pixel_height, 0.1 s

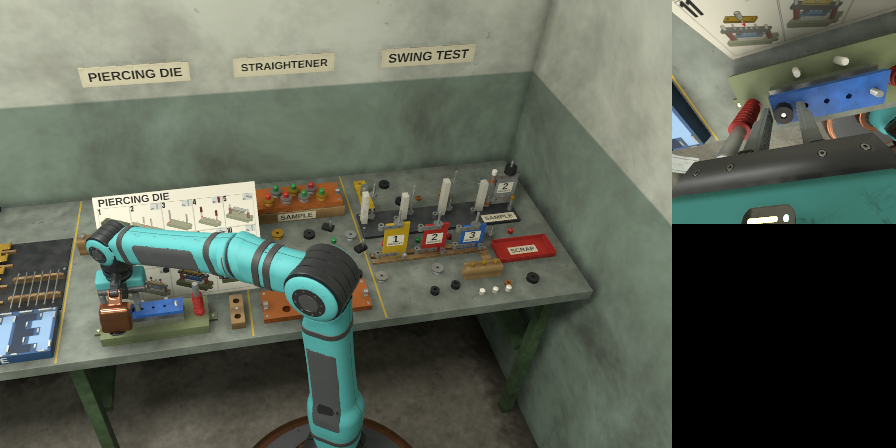R -484 1216 1026, 0 100 0, 98 0 19, 34. Base. Camera 1300, 2 67 75, 100 -3 0

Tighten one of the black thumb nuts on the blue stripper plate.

R128306084499494499500 B500500500
